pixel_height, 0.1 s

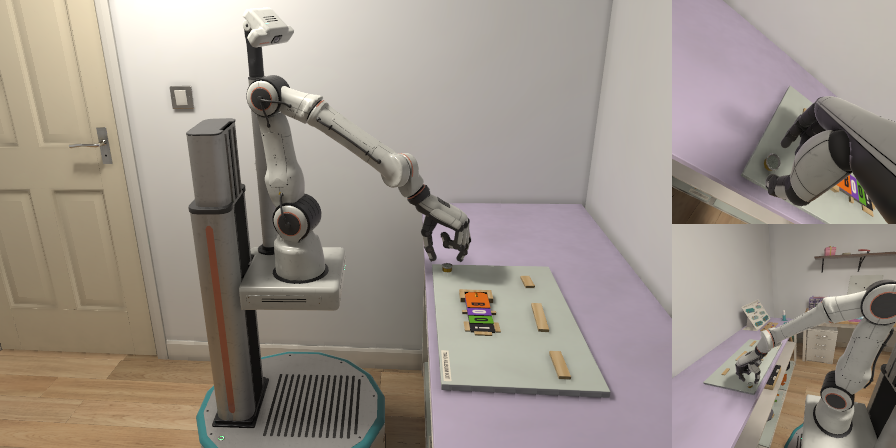R 289 706 1489, 0 100 0, 99 0 -12, 33, tips 21 29 176, 22 104 178, 9 62 106, -14 57 94, -30 55 85. Base. Camera 770, -1 37 93, 100 3 0

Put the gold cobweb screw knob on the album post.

R446258052500500500495t500504500i500496500m500500500r500500500l501500500
